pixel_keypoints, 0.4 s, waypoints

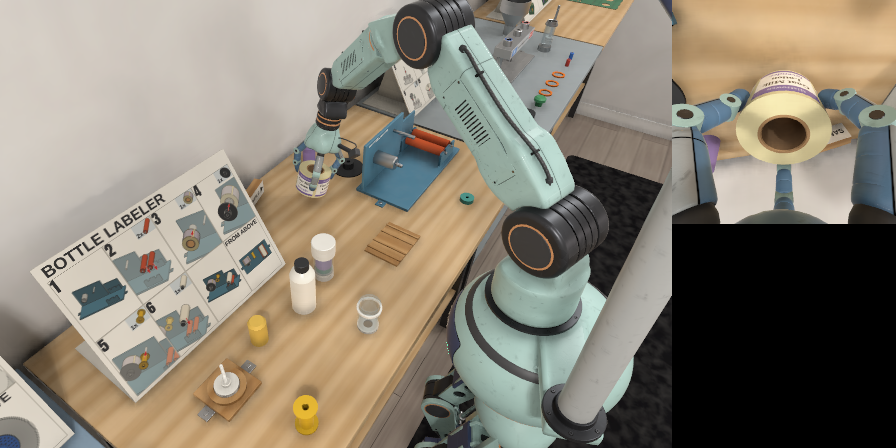R -55 -124 1243, -23 76 60, -86 13 -49, 77, tips 0 -45 146, 39 23 146, -42 24 146. Base. Camera 844, 1 -73 -69

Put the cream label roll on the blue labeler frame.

R504372495495434484468423488t500527492i467478487m533480488 B500500500
